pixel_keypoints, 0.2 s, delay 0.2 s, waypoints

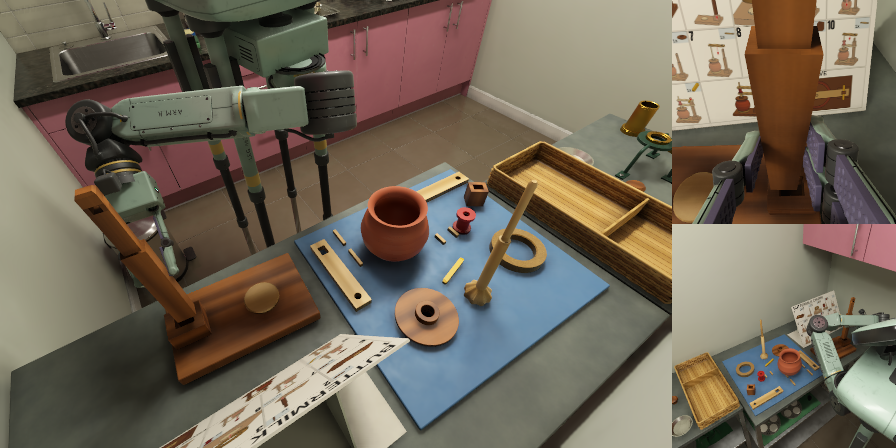R -280 71 524, 39 92 -7, -90 36 -25, 31. Base. Camera 622, -4 -68 -73

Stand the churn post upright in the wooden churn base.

R290466511323566501309574514 B500500500
